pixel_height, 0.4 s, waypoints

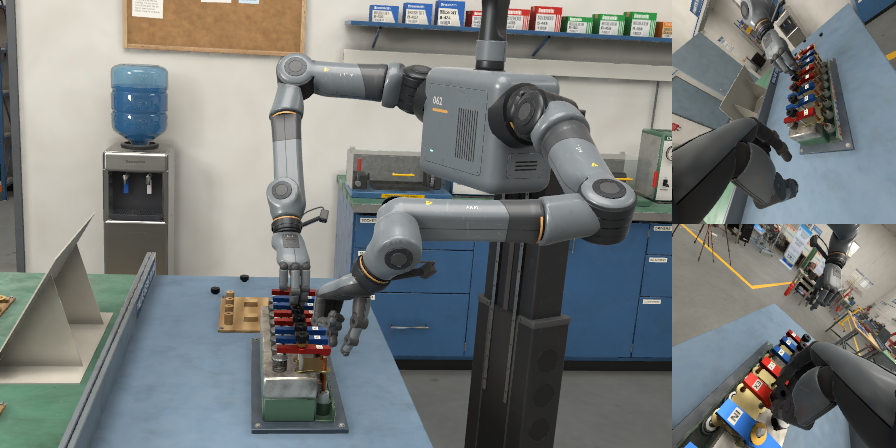R -54 539 1596, 0 100 0, 20 0 -98, 18, tips 16 30 123, 25 65 124, 6 64 124, -13 40 64. L 30 502 1263, -13 98 -11, 66 0 -75, 13, tips 16 -26 123, 25 -67 125, 6 -43 74, -13 -40 67. Base. Camera 719, 1 23 97, 100 -5 0

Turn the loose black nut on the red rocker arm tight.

R296296181500589500486t501511497i500494499m500495499r500500495 L337341217500500500499t500500500i500501500m500500500r500500500
